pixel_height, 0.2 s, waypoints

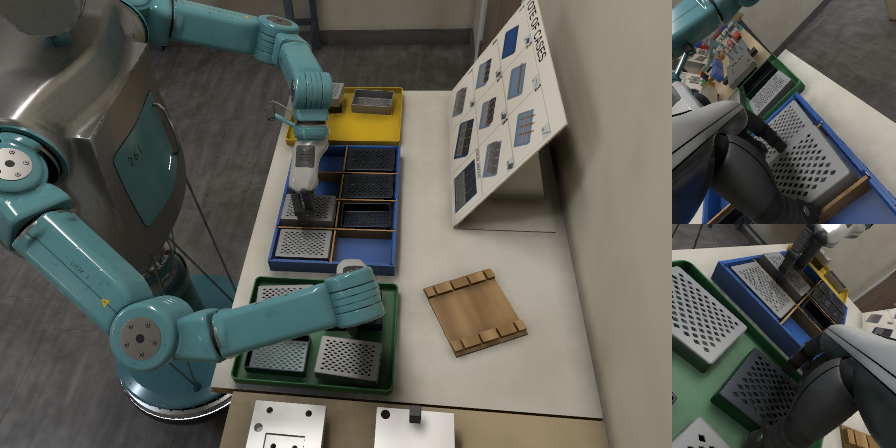R -38 797 484, 0 100 0, 4 0 100, 48, tips 15 3 125, 15 87 126, 6 43 74. L -121 775 700, 0 100 0, 11 0 99, 43, tips 15 -6 124, 16 -83 125, 7 -45 63. Base. Camera 826, -6 76 64, 100 8 0

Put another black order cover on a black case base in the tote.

R352304029500500500496t500504500i499497500m500500500 L306205051500500500485t500495500i500504500m500500500 B500500500
